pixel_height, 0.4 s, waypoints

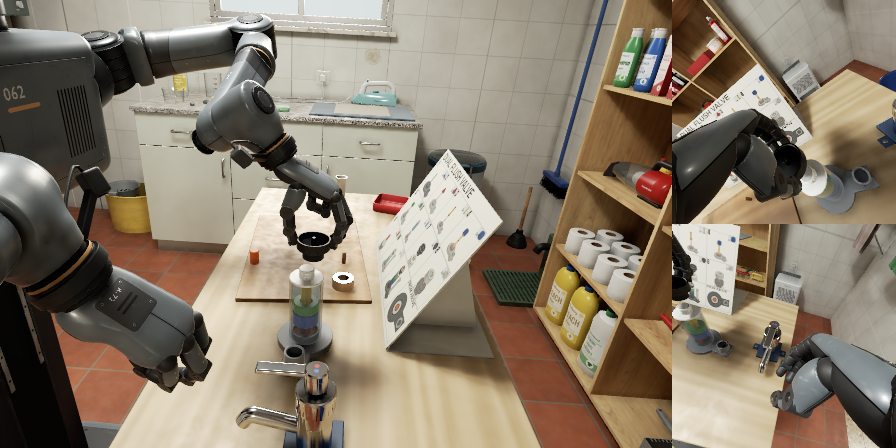R -164 330 355, -13 92 37, 96 21 -19, 22, tips 17 28 124, 25 66 125, 6 66 125, -13 40 67. L -19 314 620, 0 100 0, -100 0 -5, 48, tips 17 -13 123, 26 -77 125, 6 -78 125, -14 -43 56. Base. Camera 520, 2 42 91, 100 -5 0

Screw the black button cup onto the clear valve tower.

R167354190500500500501t500500500i500501500m500500500r500500500 L306242200500490500485t503473495i499514498m500512497r500501501 B500500500
